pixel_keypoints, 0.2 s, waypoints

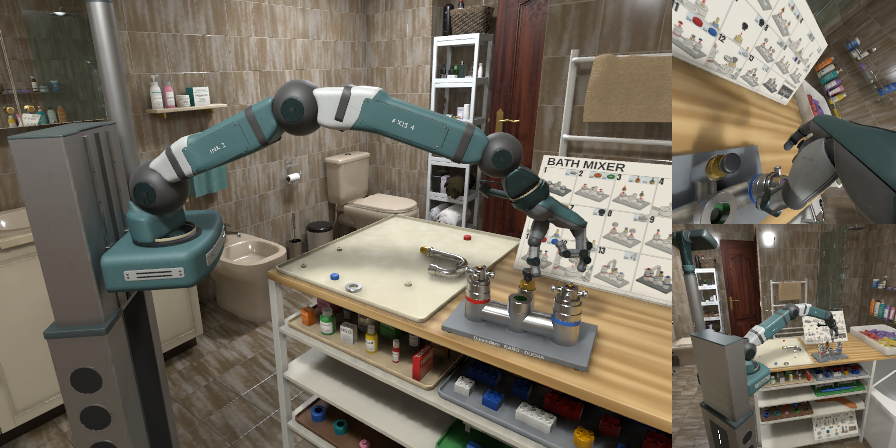R 401 79 808, 6 99 11, 100 -6 4, 46, tips 16 3 124, 15 86 121, 6 43 74. Base. Camera 1359, -4 -95 -31

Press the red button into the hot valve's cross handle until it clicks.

R707460560692554567719552566t500511486i501489487m500500500 B500500500
